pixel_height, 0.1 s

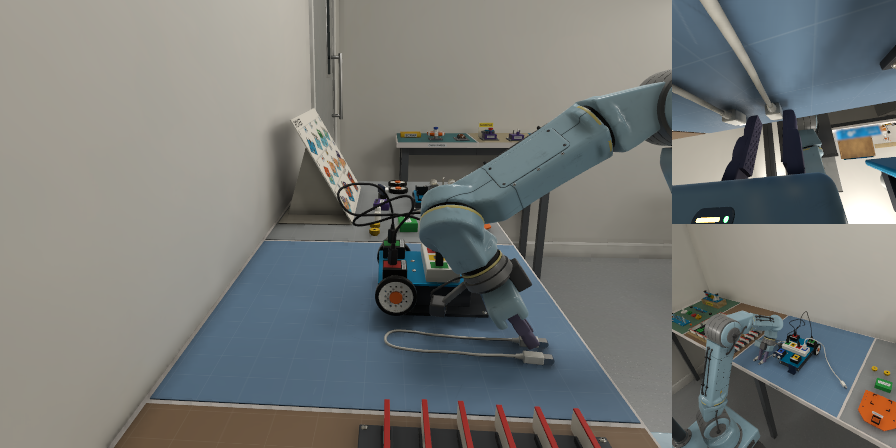R 265 354 658, 57 82 -7, 14 0 99, 26. Base. Camera 376, 0 29 96, 100 1 0

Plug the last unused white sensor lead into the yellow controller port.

R524331016500500500500
